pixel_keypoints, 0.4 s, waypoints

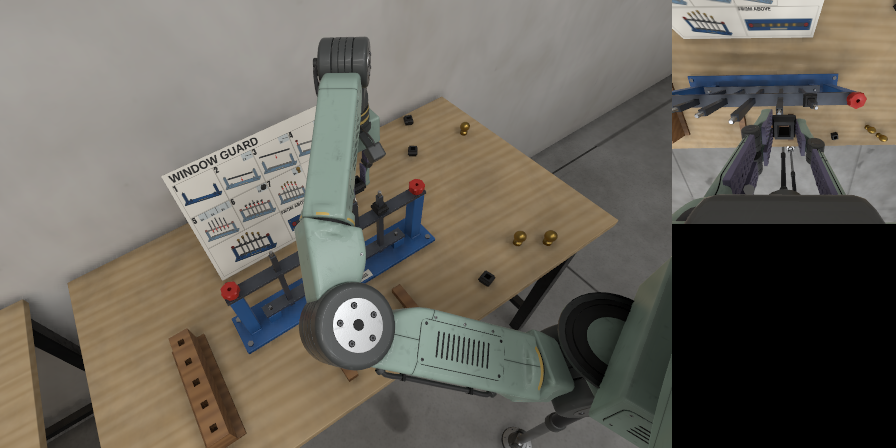R 37 -83 758, 10 59 80, 86 -46 24, 28. Base. Camera 874, -9 -60 -80

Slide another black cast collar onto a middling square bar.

R510371517511446519519439510 B500500500
